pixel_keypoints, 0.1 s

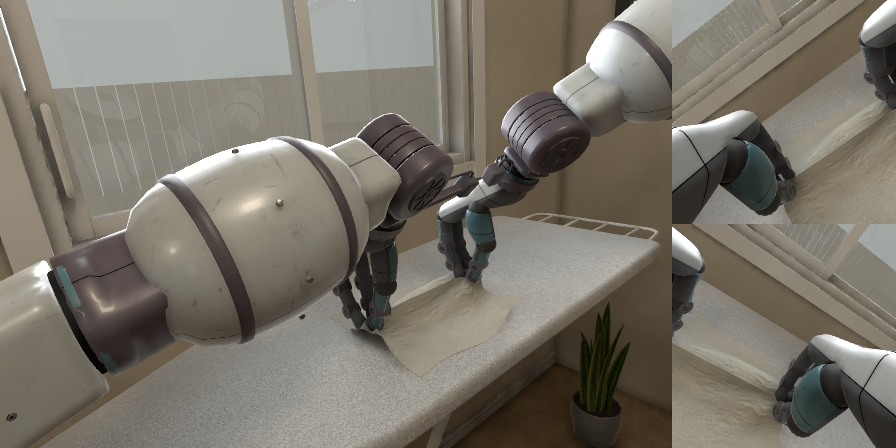R 222 77 676, 11 96 27, -51 -17 84, 0, tips 23 46 152, 30 69 153, 6 60 155. L 47 128 577, 11 96 27, 52 18 -84, 0, tips 22 -42 153, 30 -61 154, 6 -60 153. Camera 1208, -11 -95 -28

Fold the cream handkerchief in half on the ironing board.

R629443486640552477627547485t500505498i500498499m500497498 L523490481537616475529610476t500490497i500507497m500502499
